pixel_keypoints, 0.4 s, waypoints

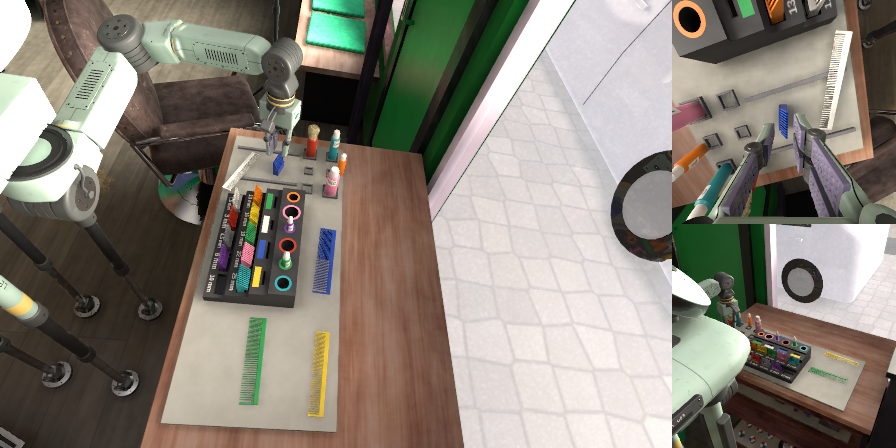R -149 -197 966, -16 57 81, -93 -36 7, 23. Base. Camera 798, 16 -56 -81

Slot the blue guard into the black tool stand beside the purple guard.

R443351544450406540434398540 B500500500
